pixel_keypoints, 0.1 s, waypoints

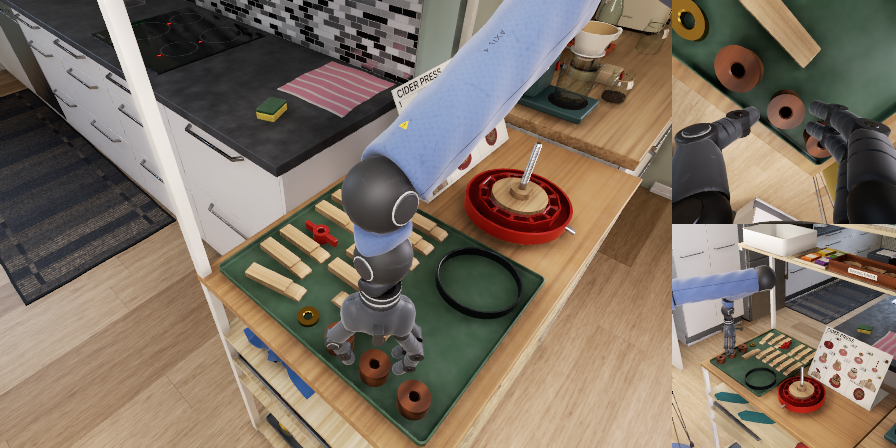R 65 229 736, 1 72 70, 100 3 -5, 64, tips 0 -44 177, 15 42 178, -15 42 178. Base. Camera 736, -1 -72 -69

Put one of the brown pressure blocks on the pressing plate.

R540647516513701514559705515t500500500i500500500m500500500 B500500499
